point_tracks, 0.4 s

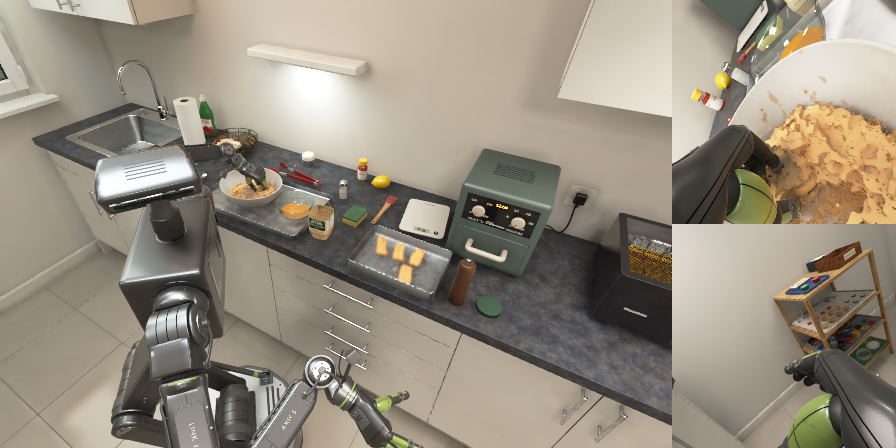R 161 417 757, 89 24 39, 16 63 -76, 96, tips 15 -12 123, 21 106 124, 4 106 126, -13 107 121, -27 101 104. L -333 -146 1573, 4 62 78, -99 -8 12, 8, tips 14 -30 124, 15 -63 125, 6 -43 69, -10 -41 61, -22 -40 55. Base. Camera 911, 1 -77 -63
0: (362.9, 420.9, 0.710)
1: (403.7, 395.1, 0.801)
2: (421.9, 453.4, 0.713)
3: (0.015, -0.012, 0.123)
4: (0.021, 0.106, 0.124)
5: (0.004, 0.106, 0.126)
6: (-0.013, 0.107, 0.121)
7: (-0.027, 0.101, 0.104)
10: (252.2, 169.0, 1.479)
11: (255.2, 189.2, 1.575)
12: (261.4, 189.6, 1.571)
13: (0.014, -0.030, 0.124)
14: (0.015, -0.063, 0.125)
15: (0.006, -0.043, 0.069)
16: (-0.010, -0.041, 0.061)
17: (-0.022, -0.040, 0.055)
base: (0.000, 0.000, 0.000)

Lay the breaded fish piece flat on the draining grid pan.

0: (363.1, 420.4, 0.711)
1: (403.8, 394.7, 0.802)
2: (422.0, 452.9, 0.713)
3: (0.015, -0.013, 0.123)
5: (0.004, 0.106, 0.125)
6: (-0.013, 0.106, 0.122)
7: (-0.028, 0.104, 0.102)
10: (250.0, 166.2, 1.474)
11: (254.0, 186.6, 1.570)
12: (258.5, 186.9, 1.567)
13: (0.015, -0.035, 0.124)
14: (0.016, -0.058, 0.125)
15: (0.006, -0.043, 0.068)
17: (-0.021, -0.040, 0.055)
